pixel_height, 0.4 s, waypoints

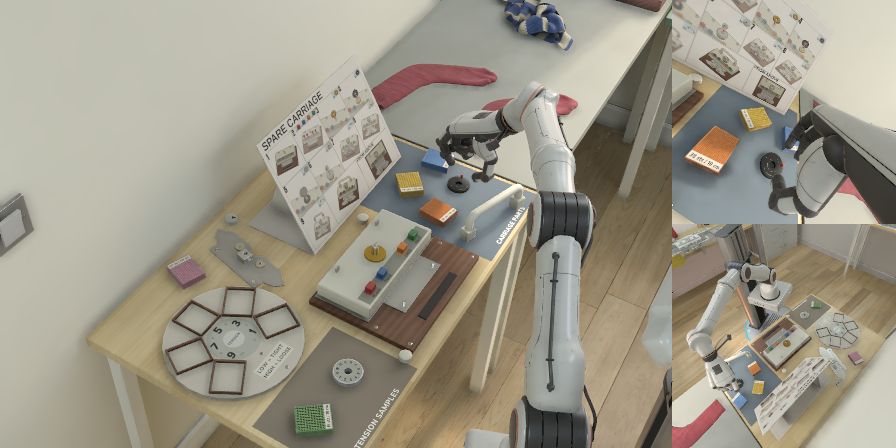R 319 1341 1559, -2 100 1, -70 -2 71, 34, tips 22 28 161, 22 105 163, 9 62 105, -14 57 94, -31 56 84. Base. Camera 1391, 1 70 72, 100 -1 0

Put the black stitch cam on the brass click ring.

R458184006500513500500t499500500i500500500m500500500r500500499l501500500 B500500500
